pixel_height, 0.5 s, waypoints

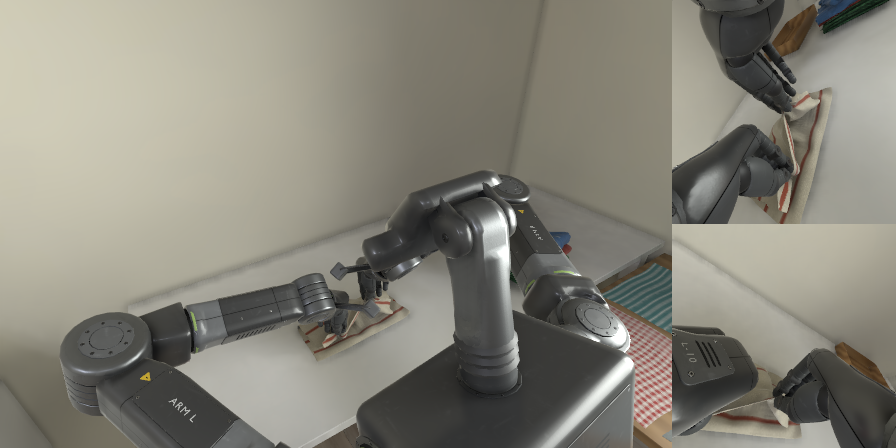R 44 587 659, -1 100 7, -25 -7 97, 0, tips 14 41 125, 22 51 126, 3 48 124, -12 47 122, -27 49 109. L -24 636 603, 1 100 4, -23 4 -97, 0, tips 12 -48 123, 22 -50 126, 1 -51 126, -12 -47 122, -27 -49 109. Base. Camera 675, -2 51 86, 100 5 0

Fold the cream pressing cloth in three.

R367294089500521500500t506537480i497477489m502492496r500500500l500500500 L338330038500500500500t508469481i496521489m503511494r500500500l499500500 B500500500
